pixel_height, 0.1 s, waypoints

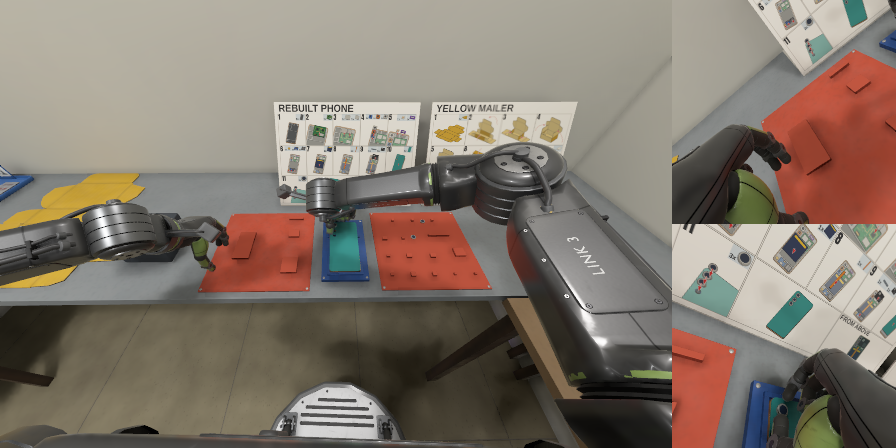R -2 471 440, 1 100 2, 34 -2 94, 7, tips 17 30 107, 18 61 108, 6 44 69, -10 41 61, -21 40 55. L -277 424 308, 1 100 0, 2 0 -100, 54, tips 15 -12 125, 23 -82 126, 7 -81 125, -10 -41 66, -22 -39 60. Base. Camera 486, 0 73 69, 100 0 0

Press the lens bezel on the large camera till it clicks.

R334225015500499500501t500501500i500502500m500500501r500500502l500500502 L215252062500499500499t500500500i500500500m500499500r500501500l500500500 B500500500
